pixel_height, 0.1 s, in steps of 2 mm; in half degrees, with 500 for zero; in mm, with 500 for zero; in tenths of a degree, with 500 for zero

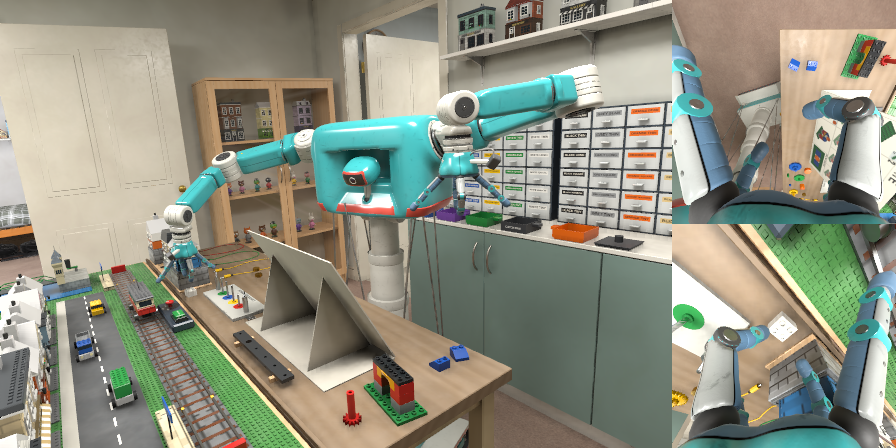R -540 437 1335, -5 100 8, -61 -9 79, 46, tips 0 -30 123, 95 0 110, 0 29 123, -91 0 113. L 251 186 875, 0 100 -1, -19 -1 -98, 54, tips 0 33 114, 96 0 108, 0 -34 114, -96 0 109. Base. Camera 1269, -2 22 98, 100 8 0

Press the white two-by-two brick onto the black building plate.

R188281404500500500500t500500500i502500498m500500499r496500496 L458210542500500500501t500500500i500500500m500500500r500500501 B500500500
